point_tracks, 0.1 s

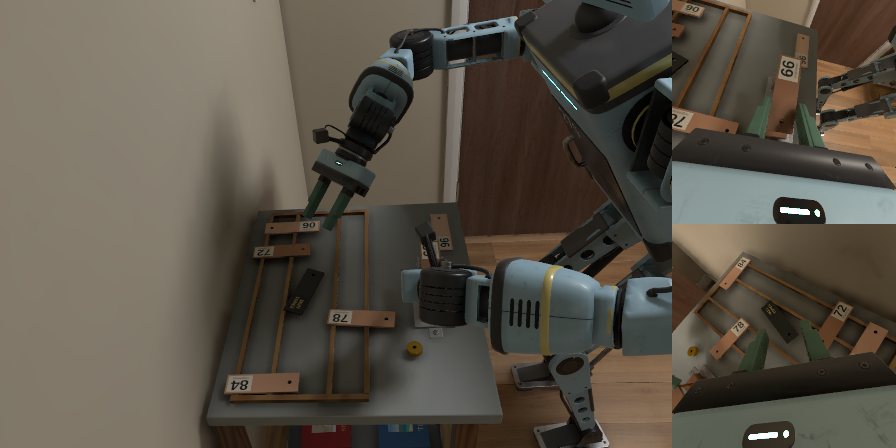R -32 -12 1029, -47 88 4, -68 -39 61, 46. L 167 90 933, 10 -3 99, 99 -3 -10, 35. Base. Camera 754, -9 -78 -62
0: (348.2, 160.4, 1.024)
1: (330.0, 223.6, 1.008)
2: (306.8, 210.1, 1.049)
10: (438.5, 285.6, 0.814)
11: (448.6, 275.3, 0.931)
12: (416.3, 276.1, 0.936)
base: (0.000, 0.000, 0.000)

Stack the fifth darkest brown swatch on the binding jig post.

10: (439.3, 287.0, 0.816)
11: (438.9, 276.8, 0.934)
12: (427.1, 277.1, 0.936)
